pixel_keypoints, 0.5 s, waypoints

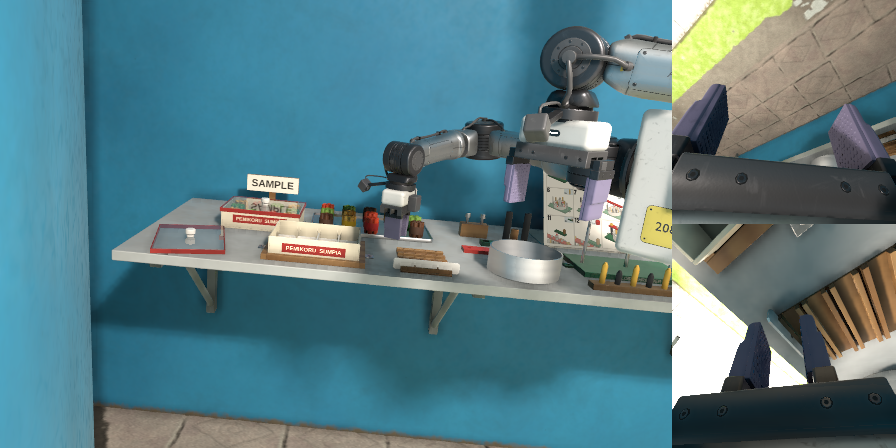R 140 18 1288, -8 97 25, 46 -19 87, 30. L 276 -30 703, -8 97 24, -64 -24 73, 94. Base. Camera 407, 8 -97 -24

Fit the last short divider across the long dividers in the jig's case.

R596446482589526481589517485 L730322500 B500500500
